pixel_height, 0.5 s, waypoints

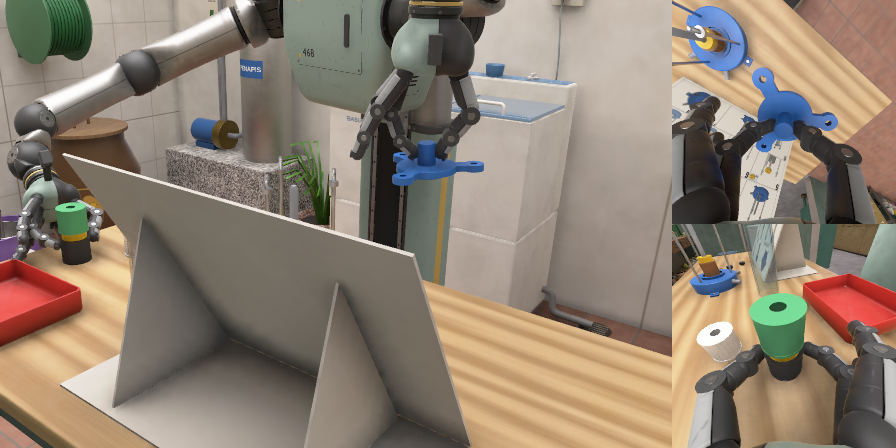R -424 402 974, 58 34 -74, -79 0 -62, 41, tips 0 -30 145, 23 77 145, 0 28 146, -23 89 140. L 112 180 742, 1 100 1, 99 -1 -11, 15, tips 0 17 144, 23 -77 145, 0 -15 146, -23 -81 144. Camera 438, 1 35 94, 100 -2 0

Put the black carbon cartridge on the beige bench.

R071236035500499500513t500492500i500510495m500508500r500505496 L426145259500500500485t500481491i500500500m500529485r500500500
